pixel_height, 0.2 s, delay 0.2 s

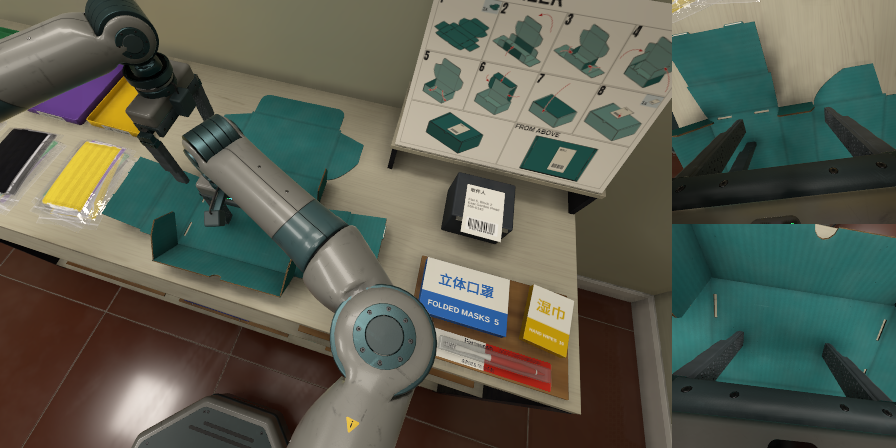R -169 614 298, 0 100 1, -96 0 27, 128. L -289 529 429, 0 100 0, 29 0 96, 128. Base. Camera 629, 0 90 44, 100 0 0

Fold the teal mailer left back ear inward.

R258228000500501500501 L199166065500498500500 B500500500
